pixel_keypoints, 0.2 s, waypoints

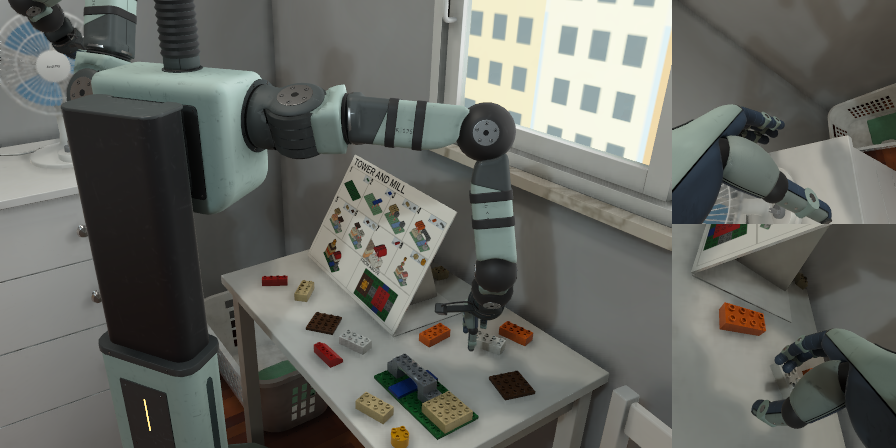R 267 225 1206, -1 90 44, 13 -44 89, 43, tips 13 13 105, 19 68 105, 5 68 105, -9 34 55. L -558 -318 1428, 1 90 43, -41 40 -82, 81, tips 13 10 103, 18 -89 104, 3 -90 105, -11 -90 102. Base. Camera 792, -1 -90 -43

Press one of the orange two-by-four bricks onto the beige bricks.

R649585513641676512644647514t500496500i500502500m500502500r500500500 L255219500 B500500500
